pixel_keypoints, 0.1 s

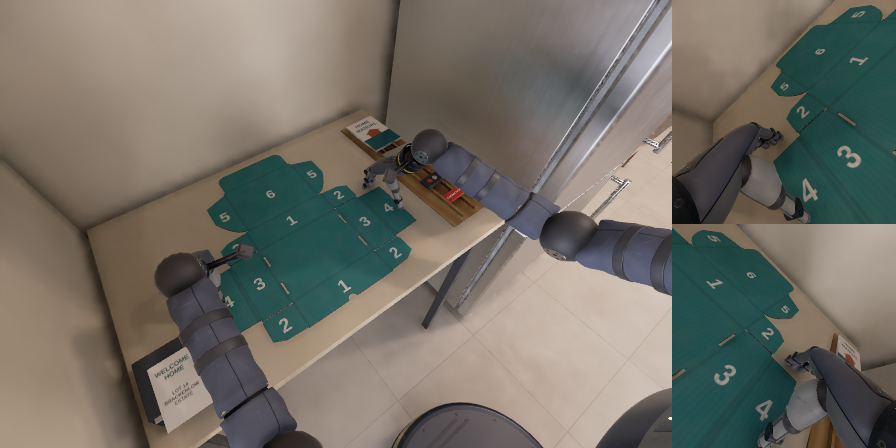R 125 -78 870, 7 65 76, -69 -52 51, 96, tips 15 -12 123, 21 106 124, 4 106 125, -13 107 122, -28 104 102. L -263 135 716, 5 66 75, 46 65 -60, 96, tips 15 12 123, 21 -106 124, 4 -106 125, -13 -107 122, -28 -104 102. Base. Camera 1474, -2 -61 -79

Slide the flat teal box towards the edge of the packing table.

R544406517559475516527444515t500500500i500500500 L363549512 B500500500
